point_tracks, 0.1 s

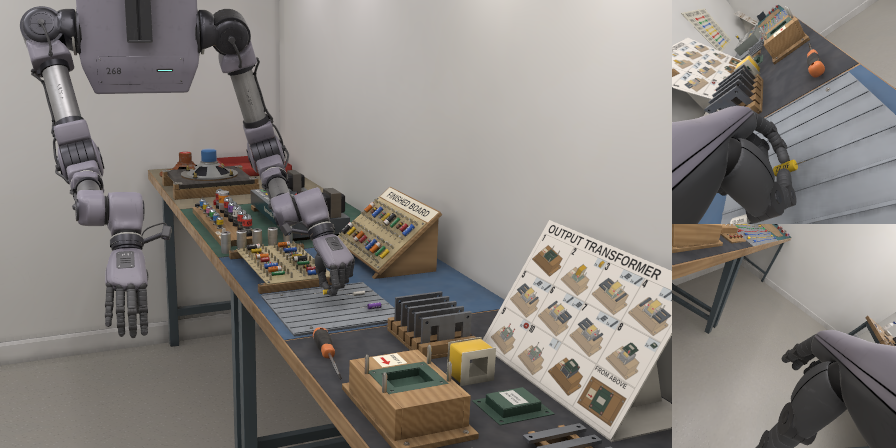R -391 187 1615, -2 96 26, 24 26 -94, 96, tips 15 -12 123, 26 105 124, 5 106 125, -16 106 122, -40 102 103. L -14 167 1953, -1 97 26, -56 -22 80, 0, tips 16 -36 108, 22 -56 110, 5 -44 68, -11 -40 60, -27 -37 55. Base. Camera 1516, 1 -96 -27
0: (134.3, 259.8, 1.584)
1: (136.7, 307.2, 1.669)
2: (137.5, 328.8, 1.561)
3: (0.015, -0.012, 0.123)
4: (0.026, 0.105, 0.124)
5: (0.005, 0.106, 0.125)
6: (-0.016, 0.106, 0.122)
7: (-0.040, 0.102, 0.103)
10: (329.4, 244.7, 1.922)
11: (326.8, 291.6, 1.961)
12: (331.4, 294.0, 1.945)
13: (0.016, -0.036, 0.108)
14: (0.022, -0.056, 0.110)
15: (0.005, -0.044, 0.068)
16: (-0.011, -0.040, 0.060)
17: (-0.027, -0.037, 0.055)
base: (0.000, 0.000, 0.000)

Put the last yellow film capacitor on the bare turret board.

0: (134.3, 259.8, 1.584)
1: (136.7, 307.2, 1.670)
2: (137.4, 328.8, 1.561)
10: (325.6, 236.4, 1.925)
11: (322.2, 282.8, 1.967)
12: (326.8, 285.3, 1.951)
13: (0.017, -0.043, 0.105)
14: (0.022, -0.049, 0.106)
15: (0.005, -0.044, 0.066)
16: (-0.011, -0.041, 0.058)
17: (-0.027, -0.037, 0.054)
